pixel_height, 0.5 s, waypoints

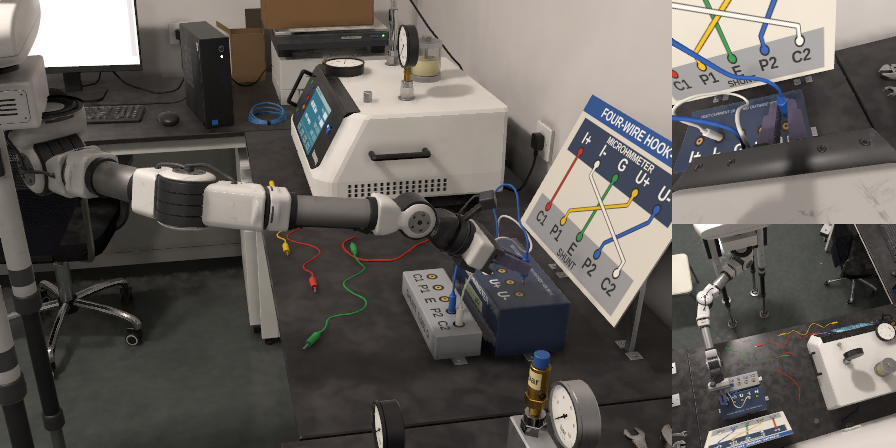R 314 639 1192, 86 49 14, 17 -1 -99, 11. Camera 804, 0 42 91, 100 1 0

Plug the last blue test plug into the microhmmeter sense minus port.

R517269150500500500489
